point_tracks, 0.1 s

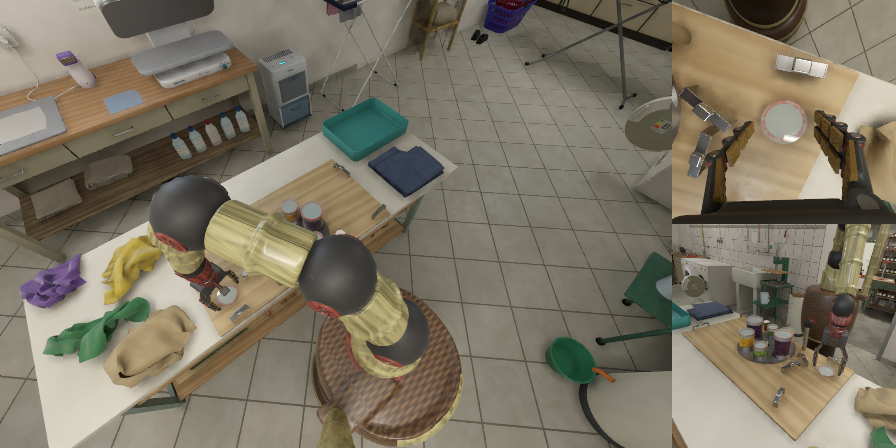R -407 254 963, 0 52 85, -51 73 -45, 96. Camera 1003, 1 -52 -85
0: (211.4, 281.1, 0.860)
1: (235.2, 279.0, 0.989)
2: (213.1, 305.8, 0.937)

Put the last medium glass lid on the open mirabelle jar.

0: (212.5, 281.9, 0.868)
1: (236.0, 279.7, 0.996)
2: (214.0, 306.3, 0.944)
